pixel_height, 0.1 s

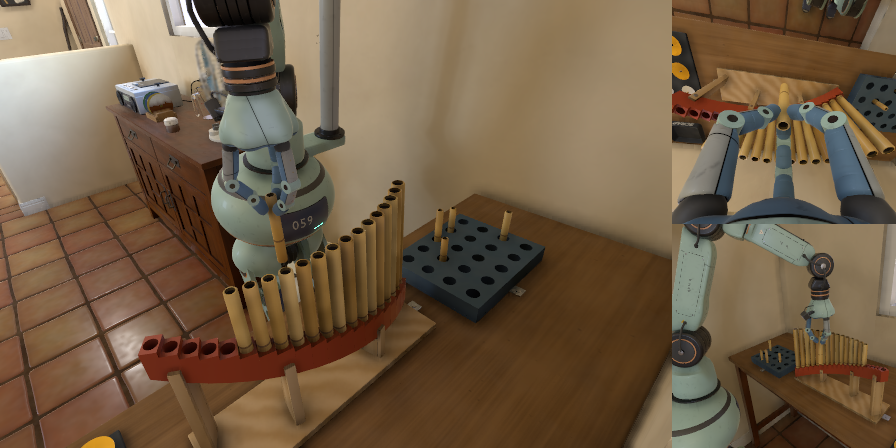R -102 239 451, 0 100 1, 94 0 33, 9, tips 0 -13 146, 11 6 145, -10 5 146. Base. Camera 520, -3 52 85, 100 7 0

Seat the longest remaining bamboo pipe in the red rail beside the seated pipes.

R243212295499500501491t500516491i483489488m517487487
